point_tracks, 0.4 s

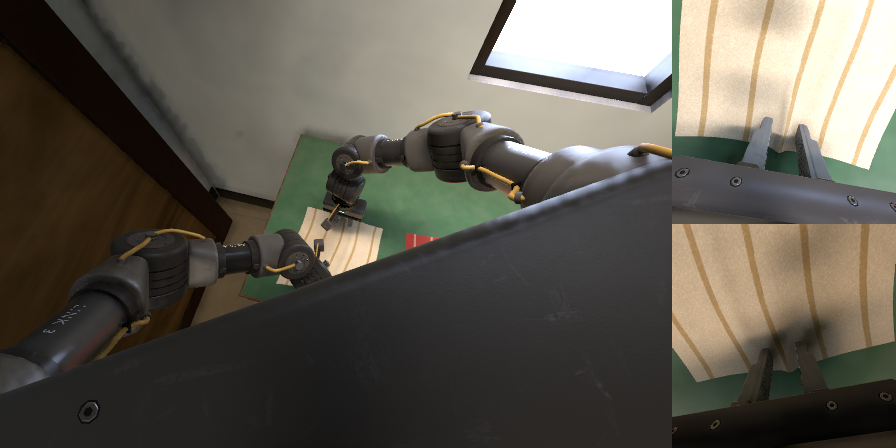R 24 -10 935, 0 40 92, -95 -30 13, 28. L -43 165 855, 5 26 96, 94 30 -13, 28. Base. Head -20 66. Camera 862, 0 -41 -91
0: (344.0, 200.7, 0.825)
1: (350.7, 221.9, 0.932)
2: (335.4, 217.1, 0.938)
10: (314.4, 279.7, 0.739)
11: (327.7, 286.6, 0.852)
12: (311.1, 280.8, 0.858)
base: (0.000, 0.000, 0.000)
head: (-0.348, 1.152)

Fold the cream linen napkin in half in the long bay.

0: (344.2, 200.7, 0.829)
1: (348.3, 221.4, 0.936)
2: (338.8, 218.5, 0.940)
10: (314.3, 279.9, 0.743)
11: (324.3, 285.8, 0.857)
12: (314.3, 282.3, 0.861)
head: (-0.347, 1.151)
